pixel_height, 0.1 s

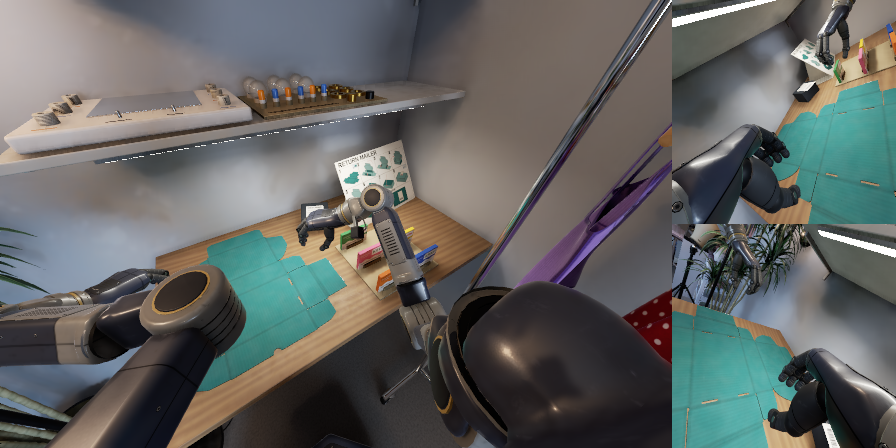R -67 468 468, -28 96 3, -94 -28 17, 41, tips 15 18 124, 21 74 126, 4 74 125, -12 75 122, -27 77 110. L -404 468 286, 10 96 27, -28 29 -91, 41, tips 15 -18 124, 21 -74 126, 4 -74 125, -12 -75 122, -28 -77 110. Base. Camera 651, 0 64 77, 100 0 0

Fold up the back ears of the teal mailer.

R307245147501492502490t500506500i500496500m500496500r500496500l500496500 L167298147502508500490t500494500i500504500m500504500r500504500l500504500 B500500500
